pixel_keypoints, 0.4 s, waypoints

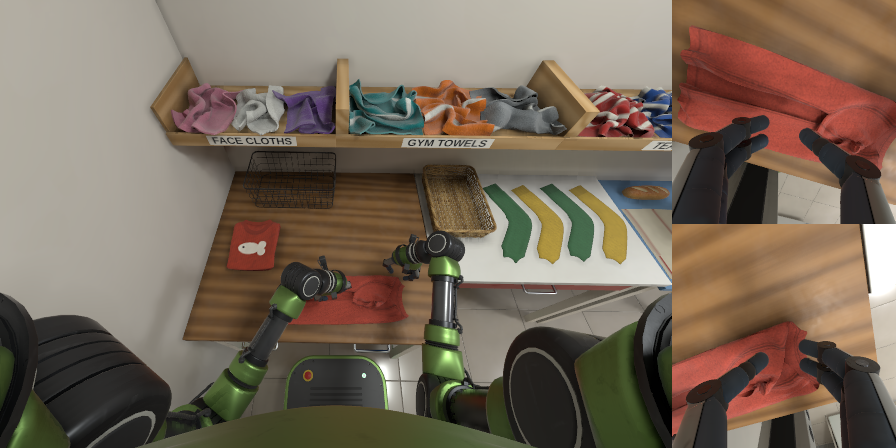R 212 163 858, -1 54 84, 96 25 -15, 33, tips 0 -26 145, 12 24 146, -12 24 147. L -13 218 813, 0 45 89, 97 -23 11, 33, tips 0 26 146, 12 -24 146, -12 -24 147. Base. Head 0 57. Camera 1680, 0 -54 -84

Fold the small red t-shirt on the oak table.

R568545530552571514570574520t500500500i500500500m500500499 L552609494555619492536620497t500500500i500499500m500500500 E500500
